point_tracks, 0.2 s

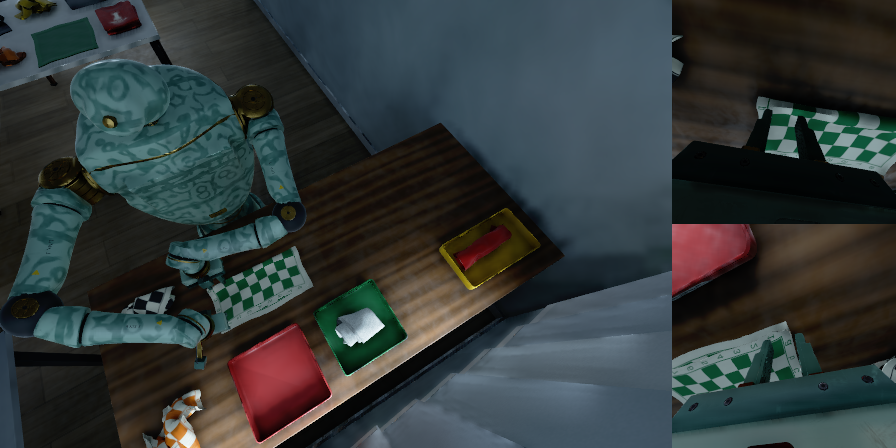R -356 312 911, -4 31 95, -94 31 -14, 32. L -383 189 964, 5 51 86, 91 -38 17, 33. Base. Camera 1005, 0 -42 -91
0: (201.9, 326.9, 0.797)
1: (225.4, 323.4, 0.915)
2: (208.4, 329.5, 0.907)
10: (198.6, 267.6, 0.861)
11: (223.1, 278.7, 0.969)
12: (207.0, 285.6, 0.959)
base: (0.000, 0.000, 0.000)

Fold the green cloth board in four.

0: (204.1, 325.0, 0.804)
1: (226.1, 320.5, 0.923)
2: (209.9, 329.0, 0.913)
10: (188.2, 271.0, 0.867)
11: (213.9, 281.1, 0.975)
12: (198.1, 289.3, 0.964)
